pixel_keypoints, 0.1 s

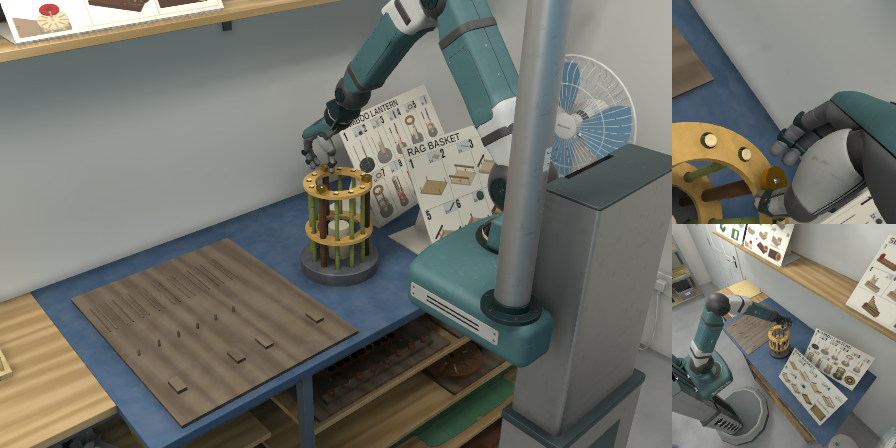R -33 -140 1643, 12 81 58, -74 -31 59, 35, tips 14 20 125, 23 70 126, 6 71 125. Base. Camera 1764, -2 -88 -48

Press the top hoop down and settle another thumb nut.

R478343500491414504479407497t501504499i500495500m500496500 B500500500
